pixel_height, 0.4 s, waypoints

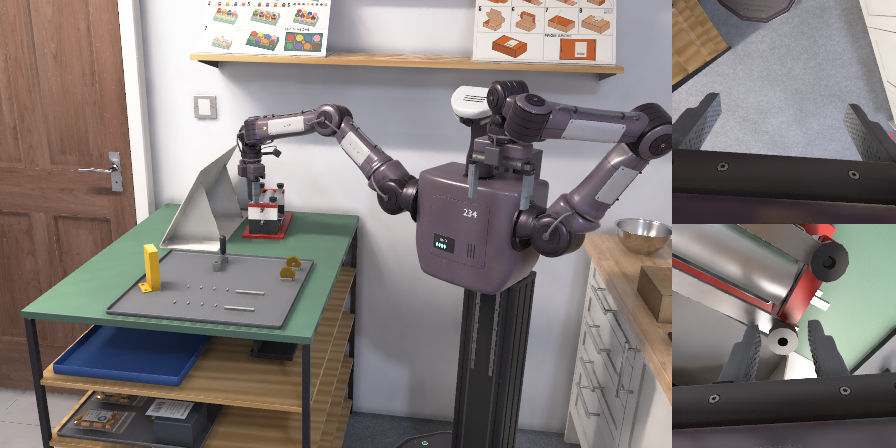R -265 639 2111, 0 100 0, 49 0 -87, 42. L 345 395 1331, 0 100 0, 74 0 -68, 110. Base. Camera 779, 1 33 95, 100 -2 0

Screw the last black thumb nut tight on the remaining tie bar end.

R252196141500405501500 L497197384500500500500 B500499500
